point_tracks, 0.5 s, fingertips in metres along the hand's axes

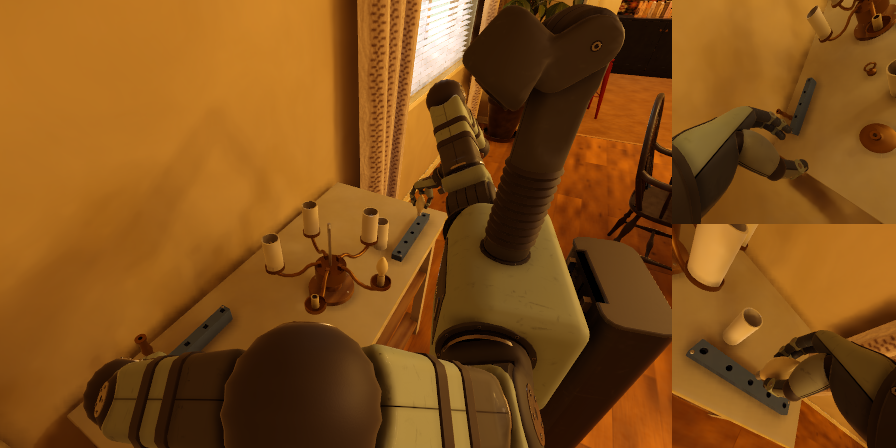R 290 -69 1204, 2 80 60, -77 -36 52, 25, tips 13 20 104, 20 57 105, 6 58 105, -8 35 48. L -266 274 565, 3 81 59, 49 50 -72, 42, tips 13 -12 104, 20 -66 106, 5 -67 106, -8 -34 55. Base. Camera 1642, -2 -80 -60
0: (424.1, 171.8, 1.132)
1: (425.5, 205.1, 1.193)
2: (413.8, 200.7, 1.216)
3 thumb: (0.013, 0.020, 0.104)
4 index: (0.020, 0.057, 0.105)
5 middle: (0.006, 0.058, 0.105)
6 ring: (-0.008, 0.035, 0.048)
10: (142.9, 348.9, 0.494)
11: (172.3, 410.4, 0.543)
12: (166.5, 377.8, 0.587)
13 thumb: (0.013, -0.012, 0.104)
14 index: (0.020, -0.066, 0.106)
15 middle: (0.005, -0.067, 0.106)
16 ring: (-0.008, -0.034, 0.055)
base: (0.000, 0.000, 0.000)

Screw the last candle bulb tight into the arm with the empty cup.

0: (409.4, 185.7, 1.022)
1: (409.8, 218.4, 1.096)
2: (400.7, 219.9, 1.091)
3 thumb: (0.014, 0.035, 0.100)
4 index: (0.019, 0.049, 0.103)
5 middle: (0.005, 0.051, 0.103)
10: (142.9, 349.0, 0.494)
11: (172.2, 410.6, 0.543)
12: (166.4, 377.9, 0.587)
16 ring: (-0.008, -0.034, 0.056)
